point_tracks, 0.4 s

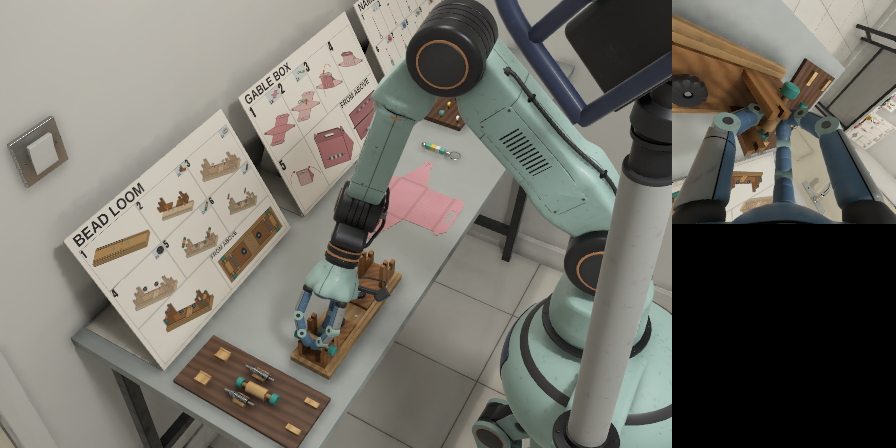R -39 204 1211, -31 93 20, -41 6 -91, 12, tips 0 -28 152, 6 3 146, -7 3 146. Base. Camera 1070, 0 -71 -71
0: (334.0, 276.8, 1.187)
1: (316.5, 337.2, 1.225)
2: (308.5, 341.1, 1.196)
3: (0.000, -0.028, 0.152)
4: (0.006, 0.003, 0.146)
5: (-0.007, 0.003, 0.146)
base: (0.000, 0.000, 0.000)

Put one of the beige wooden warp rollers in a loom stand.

0: (333.9, 280.5, 1.193)
1: (315.0, 341.3, 1.226)
2: (310.1, 343.8, 1.207)
3: (0.000, -0.022, 0.151)
4: (0.001, -0.001, 0.143)
5: (-0.003, 0.000, 0.143)
